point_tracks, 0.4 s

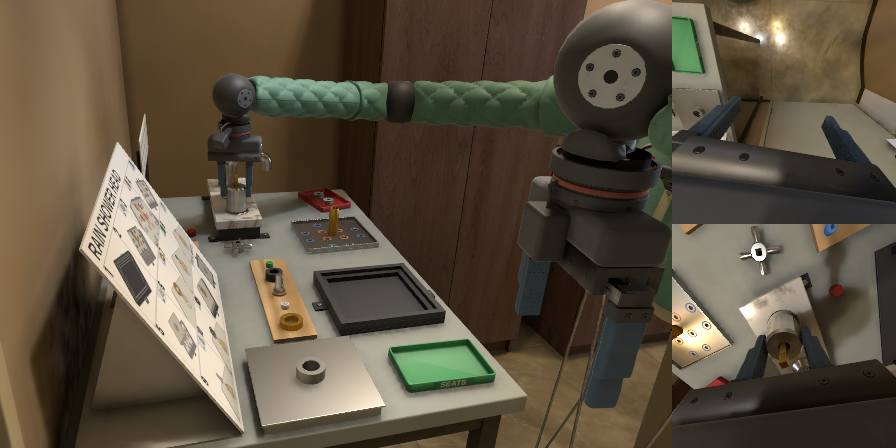R -222 -74 1188, -5 92 38, -100 -2 -9, 44. L 180 93 429, -4 92 38, 9 38 -92, 110. Base. Camera 493, 5 -92 -38
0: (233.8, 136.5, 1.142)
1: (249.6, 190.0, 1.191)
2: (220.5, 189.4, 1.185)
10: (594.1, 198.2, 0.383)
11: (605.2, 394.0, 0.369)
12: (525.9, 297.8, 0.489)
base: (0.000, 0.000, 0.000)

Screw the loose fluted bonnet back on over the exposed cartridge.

0: (233.3, 135.7, 1.141)
1: (244.0, 191.5, 1.175)
2: (225.6, 186.5, 1.200)
10: (594.5, 198.3, 0.383)
11: (605.4, 394.2, 0.369)
12: (526.0, 297.9, 0.488)
